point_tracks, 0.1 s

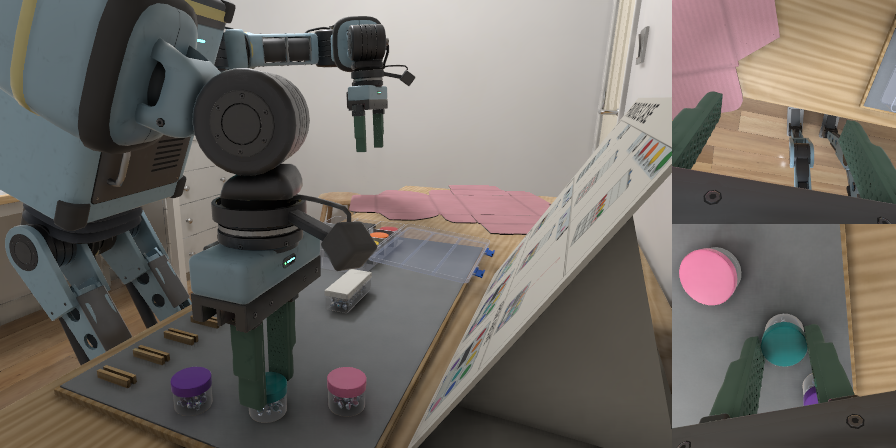R -57 127 385, 0 96 27, -42 24 -88, 32. L 75 -173 1008, 6 97 24, -44 24 -87, 90. Base. Camera 265, 0 -97 -26
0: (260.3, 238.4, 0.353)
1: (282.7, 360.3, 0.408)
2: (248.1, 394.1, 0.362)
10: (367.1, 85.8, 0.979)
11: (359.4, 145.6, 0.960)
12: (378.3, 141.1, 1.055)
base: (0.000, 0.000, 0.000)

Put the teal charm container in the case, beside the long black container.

0: (259.5, 222.6, 0.350)
1: (279.9, 349.8, 0.401)
2: (250.2, 377.4, 0.362)
